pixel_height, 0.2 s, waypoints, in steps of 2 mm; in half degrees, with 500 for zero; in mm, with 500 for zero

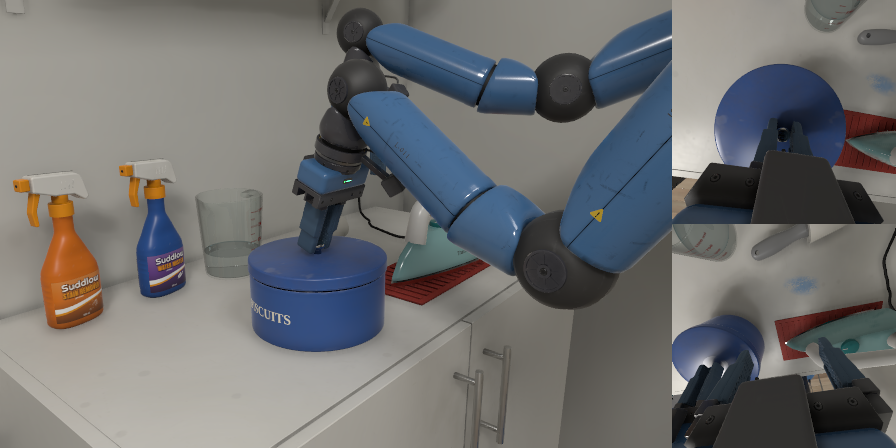R 39 164 927, 0 100 0, 65 0 76, 94. L -31 231 762, -26 94 22, 65 0 76, 20. Camera 1217, 0 26 96, 100 1 0

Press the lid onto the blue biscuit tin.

R359171527 L314244488500500500491
